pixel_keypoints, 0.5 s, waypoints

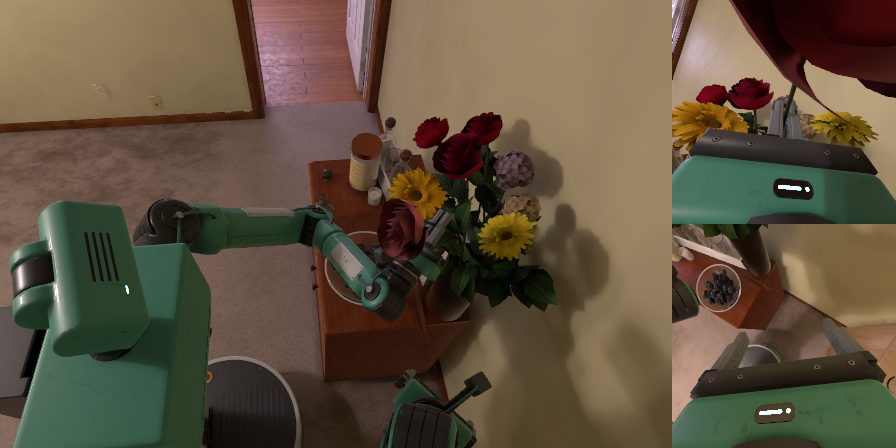R 177 306 703, 33 18 93, 72 58 -37, 110. L 221 -13 838, 59 -80 7, 68 45 -58, 4. Camera 2021, 2 -55 -83

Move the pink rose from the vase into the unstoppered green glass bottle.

R593789500571721500632805500 L534451309592388297580376309
